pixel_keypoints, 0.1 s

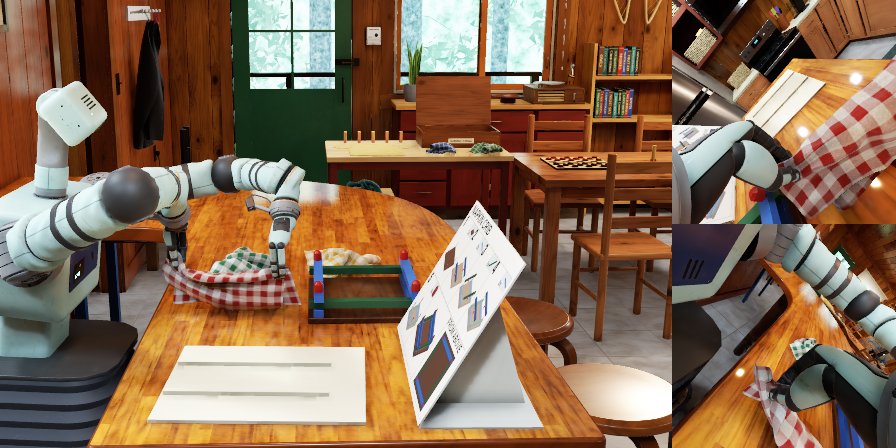R -333 80 1790, 1 97 24, 5 -24 97, 0, tips 14 34 104, 14 46 104, 3 40 106. L -120 101 1765, 0 97 24, -1 -24 97, 0, tips 12 -29 105, 18 -41 105, 3 -41 106. Base. Camera 1626, 0 -97 -24

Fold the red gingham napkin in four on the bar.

R338459502340544502342540502t502526487i502486494m501488493 L442473504443555504442560504t504469485i497520489m501511494 B500500500
